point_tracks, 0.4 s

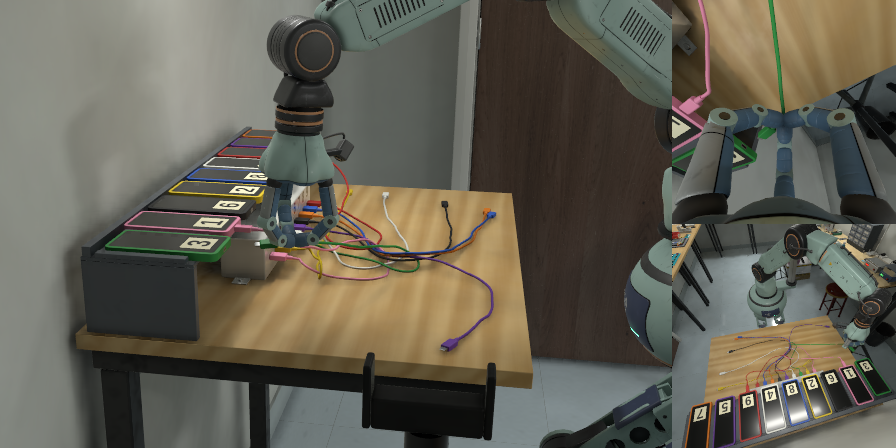R -57 27 1077, -7 95 29, 32 30 -90, 0, tips 0 -9 133, 6 3 133, -4 3 133. Base. Camera 474, 1 -95 -31
0: (296.2, 153.2, 1.042)
1: (288.8, 241.6, 1.086)
2: (293.0, 246.6, 1.068)
3: (0.000, -0.009, 0.133)
4: (0.006, 0.003, 0.133)
5: (-0.004, 0.003, 0.133)
base: (0.000, 0.000, 0.000)

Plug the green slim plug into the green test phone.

0: (279.5, 156.8, 1.047)
1: (271.0, 243.2, 1.096)
2: (277.4, 251.4, 1.067)
3: (0.000, 0.007, 0.119)
4: (-0.014, -0.009, 0.112)
5: (0.017, -0.010, 0.111)
